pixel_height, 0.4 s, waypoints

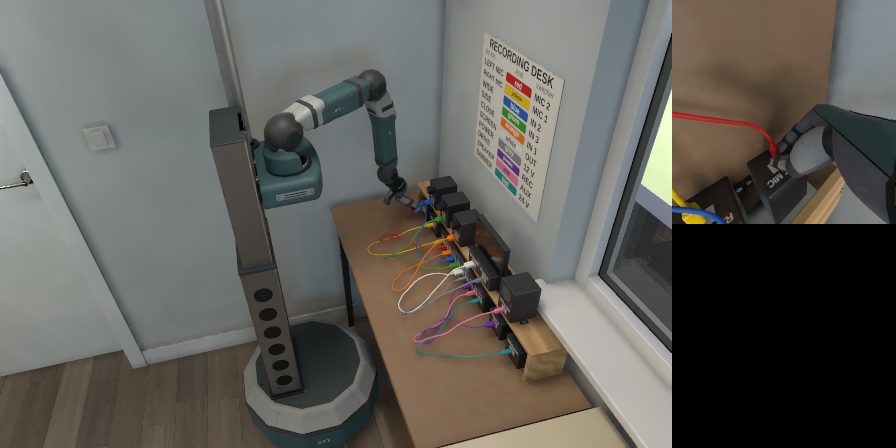R 215 1174 1615, 74 65 -19, -25 52 82, 1, tips 15 36 124, 16 59 125, 7 45 63. Base. Camera 1219, -5 60 80, 100 9 0

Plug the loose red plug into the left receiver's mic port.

R415208044500500500499t500506498i501494498m500500500 B500500500
